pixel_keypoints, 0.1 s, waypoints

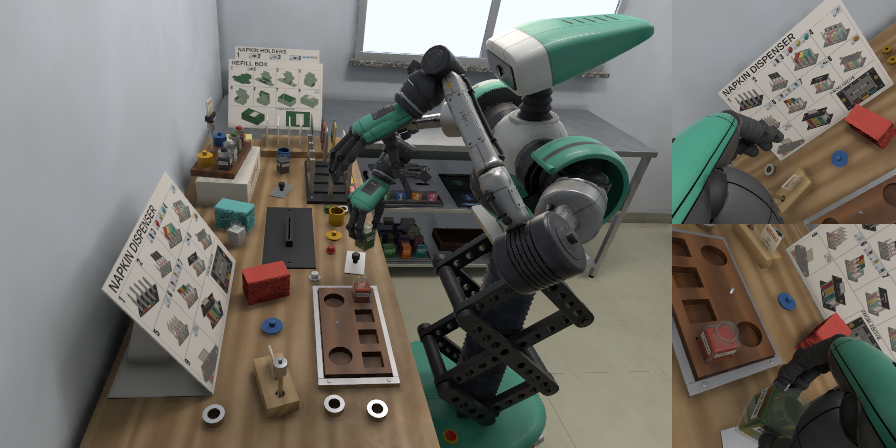R 74 22 1138, -7 84 53, -73 32 -60, 35, tips 15 21 124, 23 71 125, 6 71 125, -10 41 57, -22 41 52. L 56 -98 843, -7 84 53, 99 1 11, 96, tips 15 12 123, 21 -106 124, 4 -106 125, -13 -107 122, -28 -104 102. Base. Camera 751, 7 -85 -53

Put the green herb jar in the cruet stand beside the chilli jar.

R538477372541544371524548388t501517496i499492498m500492497r500502499l500500500 L536326500560421500498419500 B500500500
